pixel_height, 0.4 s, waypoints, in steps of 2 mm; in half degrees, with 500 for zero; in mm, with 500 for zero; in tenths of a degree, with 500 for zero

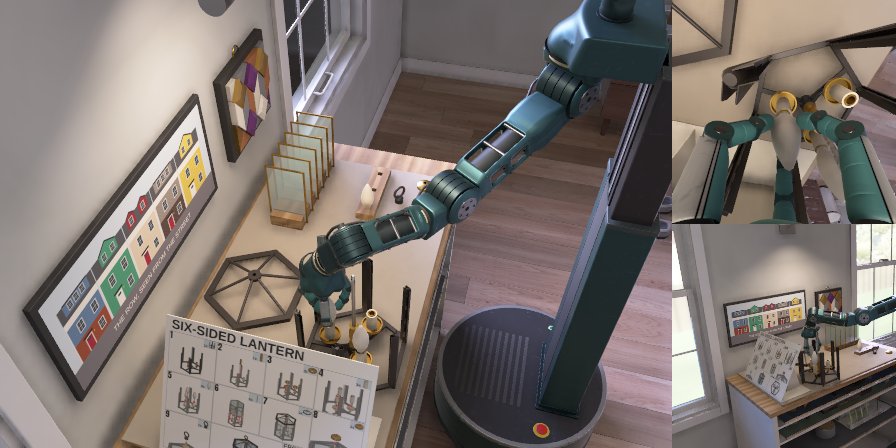R -52 1140 861, 5 100 -2, 87 -5 -49, 31, tips 0 -22 153, 22 12 152, -21 12 153. Base. Camera 2116, -2 71 70, 100 3 0

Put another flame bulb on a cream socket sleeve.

R327309488499466499504t500498500i502501500m499501500
